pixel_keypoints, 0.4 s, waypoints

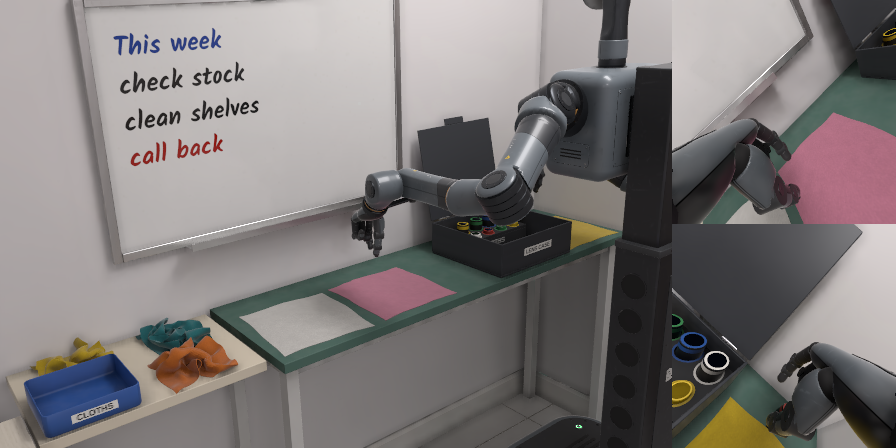R 634 -127 2218, -4 91 41, -68 -33 66, 27, tips 16 16 124, 26 76 125, 6 44 75, -13 40 66. L 93 62 1756, 5 94 33, 41 28 -87, 20, tips 17 -21 124, 26 -71 125, 6 -44 75, -13 -40 67. Base. Camera 740, -5 -95 -30

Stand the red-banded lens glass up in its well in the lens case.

R705393527699448519690439527t500500500i500500500m500501499r500500500 L533468500t500500500i500501500m500500500r500500499 B500500500
